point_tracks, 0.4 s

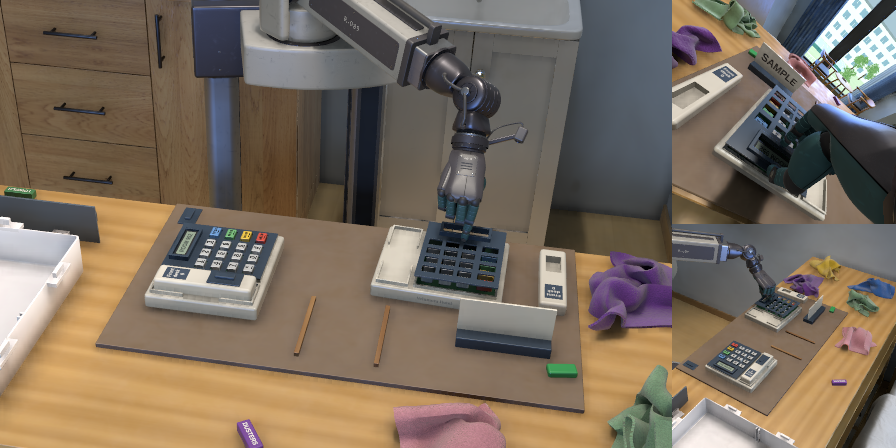R 231 7 1749, -3 84 55, -22 53 -82, 13, tips 16 22 122, 15 67 123, 7 33 70, -8 29 64, -17 31 57. Base. Camera 1025, 3 -84 -54
0: (472.7, 168.3, 1.684)
1: (466.4, 222.3, 1.763)
2: (464.3, 232.1, 1.736)
3: (0.016, 0.022, 0.122)
4: (0.015, 0.067, 0.123)
5: (0.007, 0.033, 0.070)
6: (-0.008, 0.029, 0.064)
7: (-0.017, 0.031, 0.057)
base: (0.000, 0.000, 0.000)

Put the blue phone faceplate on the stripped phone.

0: (472.1, 172.2, 1.689)
1: (465.4, 227.7, 1.763)
2: (464.2, 233.8, 1.746)
3: (0.019, 0.043, 0.116)
4: (0.018, 0.050, 0.119)
5: (0.007, 0.032, 0.071)
6: (-0.008, 0.029, 0.063)
